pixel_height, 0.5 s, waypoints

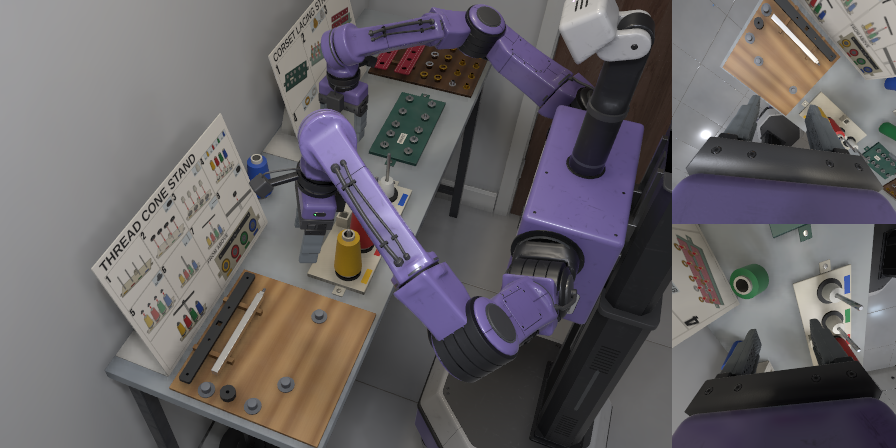R 13 958 1134, 0 100 -1, 87 -1 -49, 70. L -51 817 697, -17 98 -2, -13 0 99, 64. Base. Camera 1131, 0 75 66, 100 0 0

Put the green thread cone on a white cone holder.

R336115144501486500500 L305237313
